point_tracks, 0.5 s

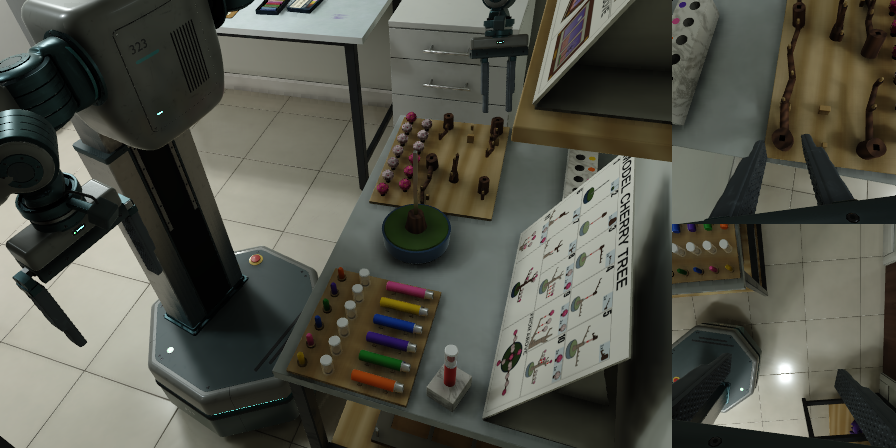R -306 104 766, 11 70 71, -55 63 -54, 128. L 395 -287 1353, 7 95 31, -99 3 13, 44. Camera 868, -11 -70 -71
0: (77.0, 239.4, 0.682)
1: (154.0, 262.3, 0.806)
2: (71.7, 337.7, 0.726)
10: (497.2, 55.0, 1.315)
11: (482.7, 106.8, 1.357)
12: (509.5, 105.3, 1.349)

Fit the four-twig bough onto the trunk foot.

0: (77.3, 239.5, 0.682)
1: (154.3, 262.4, 0.806)
2: (72.0, 337.8, 0.726)
10: (497.1, 74.0, 1.330)
11: (482.7, 124.6, 1.371)
12: (509.2, 123.4, 1.363)
